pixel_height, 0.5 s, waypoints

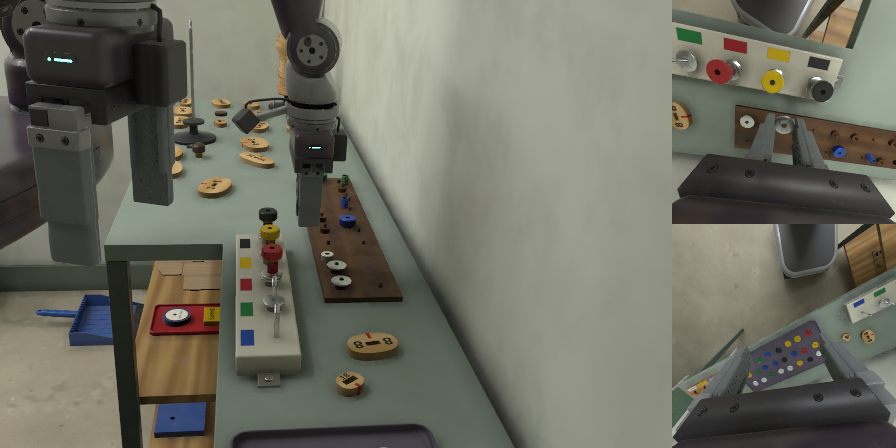R -136 178 423, 0 100 0, 20 0 98, 94. L -20 352 867, 0 100 1, -13 -1 99, 27. Base. Camera 442, 2 39 92, 100 -5 0

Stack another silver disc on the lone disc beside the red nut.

R117211264500500500500 L284240099499500500497 B500500500
